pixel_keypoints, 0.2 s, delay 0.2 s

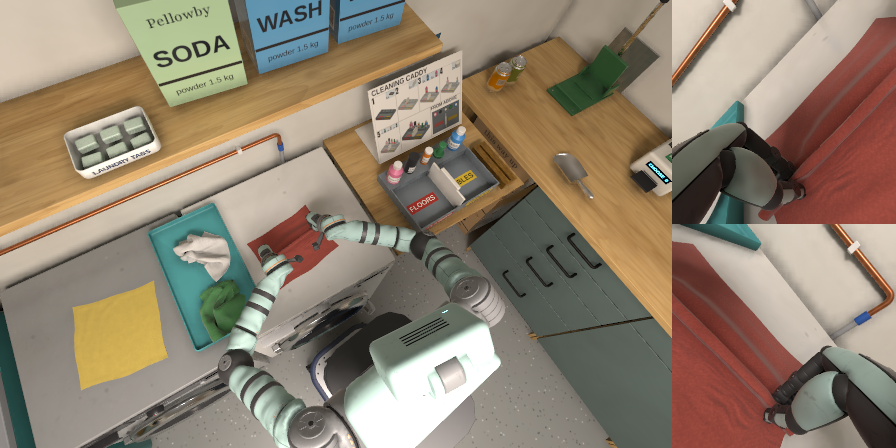R -82 12 1317, -6 37 93, -62 -74 26, 0, tips 12 29 105, 16 39 104, 3 38 105. L -233 120 1264, -6 37 93, 62 74 -26, 0, tips 13 -28 105, 19 -39 104, 4 -39 105. Base. Camera 1234, 4 -39 -92

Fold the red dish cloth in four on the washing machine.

R477483498478505498475499498t501513496i500493497m501496498 L429534497434553497431546497t501486495i498506497m500504498 B500500500
